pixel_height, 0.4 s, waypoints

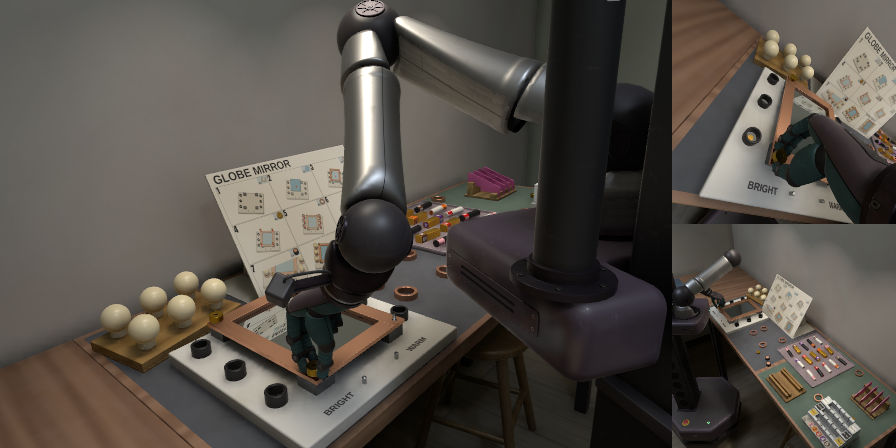R -49 373 551, 0 100 0, -60 0 80, 15, tips 15 31 125, 24 61 126, 6 61 125, -11 43 56, -22 42 51. Base. Camera 436, -2 31 95, 100 6 0

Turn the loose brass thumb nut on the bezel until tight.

R314363064500501500499t500499500i500501500m500501500r500500500l500500500 B500500500
